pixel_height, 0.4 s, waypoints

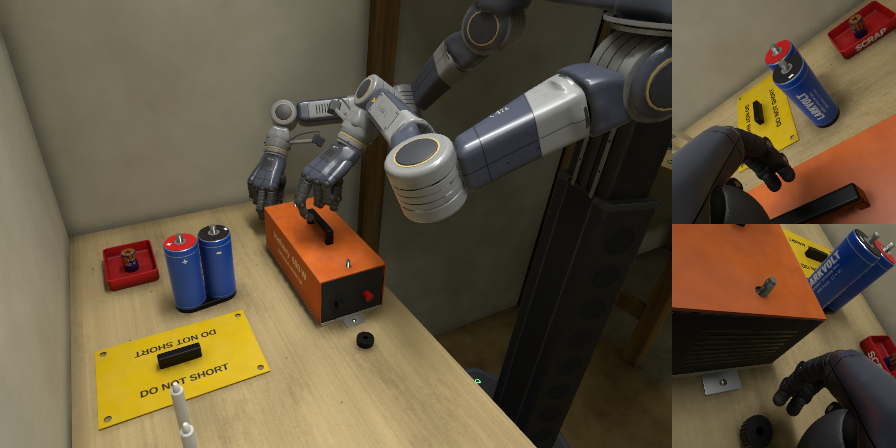R -142 562 995, -1 100 0, -31 0 -95, 44, tips 15 18 124, 23 76 125, 6 76 125, -10 40 66, -22 39 59. L -19 442 796, 0 100 0, 82 0 57, 45, tips 15 -17 125, 24 -77 125, 6 -77 125, -10 -40 66, -21 -39 60. Base. Camera 611, 1 51 86, 100 -3 0

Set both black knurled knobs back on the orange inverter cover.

R273213042500500500501t500500500i500500500m500500500r500500500l500500500 L353264136500512500500t500500500i500500500m500500500r500500500l499501499 B500500500
